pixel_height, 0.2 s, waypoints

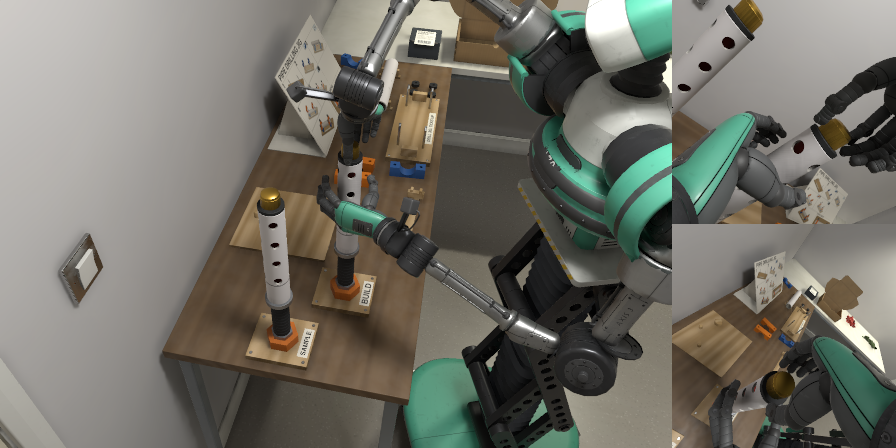R 36 665 884, -1 100 0, 11 0 99, 52, tips 15 13 124, 21 80 126, 4 80 125, -12 81 122, -27 83 109. L 35 746 879, -10 -2 100, 100 -1 10, 76, tips 15 -1 125, 21 -92 125, 4 -92 125, -12 -93 122, -27 -94 107. Base. Camera 1114, 1 70 71, 100 -1 0

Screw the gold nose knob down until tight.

R349142460500500500501t500500500i500500500r500499500l500500500 L348185368500500500501t500500500i500500500m500501500r500500500l500500500 B500500500
